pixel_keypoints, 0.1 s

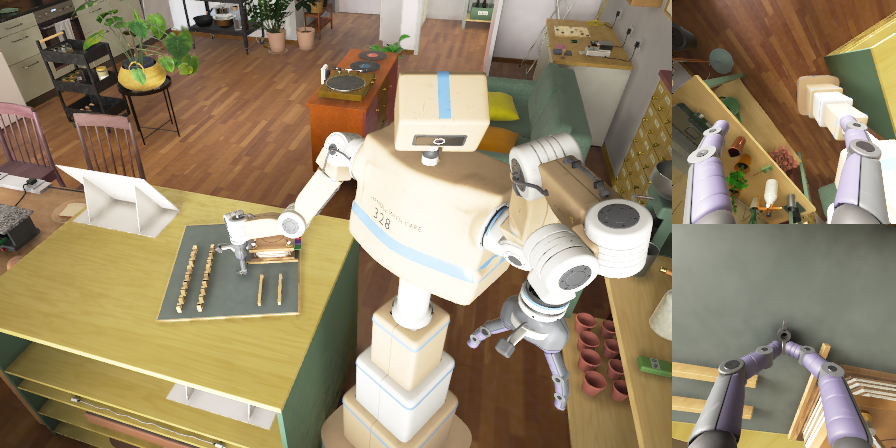R -342 171 1723, 1 78 63, -22 -61 76, 0, tips 0 -9 146, 0 8 147. L 278 225 710, 2 78 63, -68 -45 57, 126, tips 0 75 146, 0 -74 147. Base. Camera 1241, -1 -78 -63

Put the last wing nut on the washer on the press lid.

R404531500409568502408564498t500509495i500486493 L697640500 B500500500
